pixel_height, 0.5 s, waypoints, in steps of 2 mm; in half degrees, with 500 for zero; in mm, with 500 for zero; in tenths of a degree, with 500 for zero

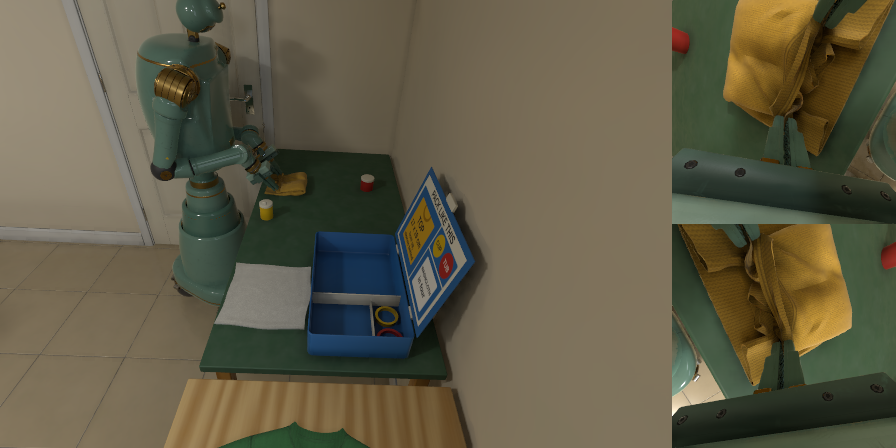R -224 810 1349, 60 79 13, 80 -59 -11, 3. L -222 805 1477, 61 78 -15, -80 60 -10, 4. Base. Camera 1597, 3 59 80, 100 -5 0

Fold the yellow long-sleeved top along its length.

R274186393500500500497 L278172394500500500502 B500500500
